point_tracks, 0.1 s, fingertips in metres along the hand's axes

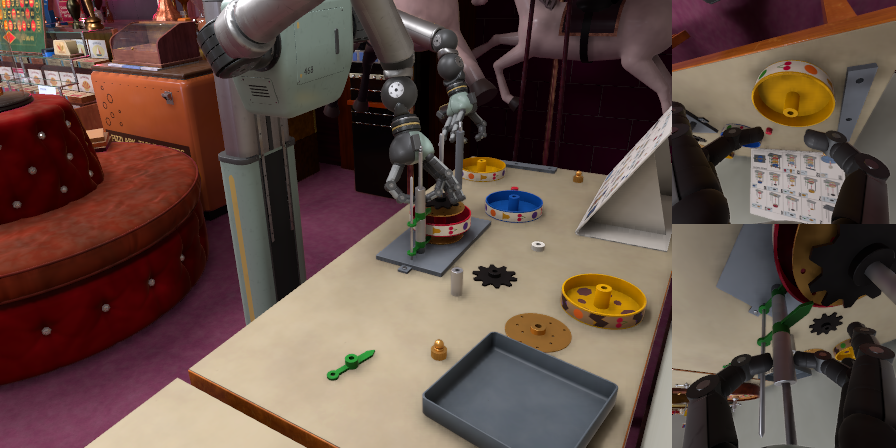R 177 -45 1123, 19 98 -7, 98 -18 12, 20, tips 0 -21 128, 23 78 145, 0 17 131, -23 78 145. L 402 -243 1596, 26 96 -6, 82 -19 54, 41, tips 0 30 129, 23 -103 129, 0 -29 130, -23 -103 129. Base. Camera 1385, -6 -90 -43
0: (408.8, 145.3, 1.131)
1: (411.1, 203.0, 1.120)
2: (429.6, 199.6, 1.125)
3 thumb: (0.000, -0.021, 0.128)
4 index: (0.023, 0.078, 0.145)
5 middle: (0.000, 0.017, 0.131)
6 ring: (-0.023, 0.078, 0.145)
10: (460.0, 102.0, 1.603)
11: (478.1, 139.6, 1.613)
12: (463.9, 141.8, 1.580)
13 thumb: (0.000, 0.030, 0.129)
14 index: (0.023, -0.103, 0.129)
15 middle: (0.000, -0.029, 0.130)
16 ring: (-0.023, -0.103, 0.129)
base: (0.000, 0.000, 0.000)

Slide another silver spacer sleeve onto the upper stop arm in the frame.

0: (408.3, 133.4, 1.121)
1: (406.9, 192.2, 1.109)
2: (433.1, 187.4, 1.116)
3 thumb: (0.000, -0.028, 0.128)
4 index: (0.023, 0.092, 0.137)
5 middle: (0.000, 0.027, 0.130)
6 ring: (-0.023, 0.092, 0.137)
10: (459.3, 107.5, 1.610)
11: (477.5, 144.7, 1.620)
12: (463.5, 147.1, 1.586)
15 middle: (0.000, -0.028, 0.130)
16 ring: (-0.023, -0.102, 0.130)
